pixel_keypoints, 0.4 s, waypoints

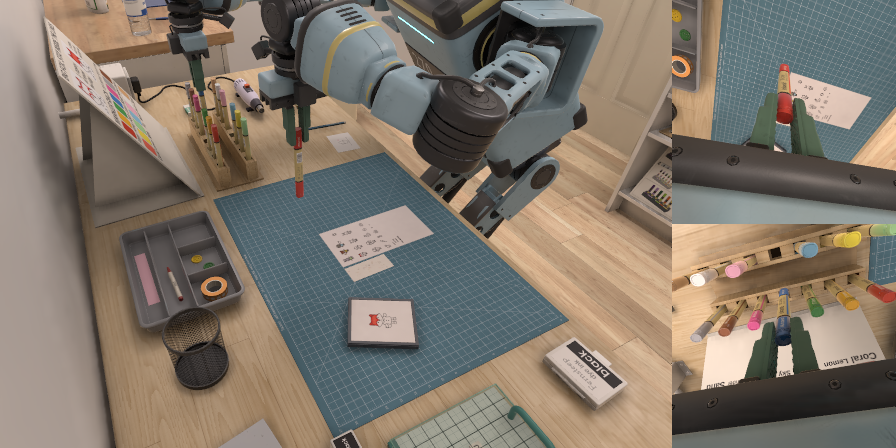R -312 -320 1060, 0 76 65, 45 58 -68, 15. L -69 -158 836, -1 76 65, 85 -34 41, 15. Base. Camera 652, 1 -76 -65

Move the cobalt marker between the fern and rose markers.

R349210499359288494361294504 L458271500466365497456369504 B500500500
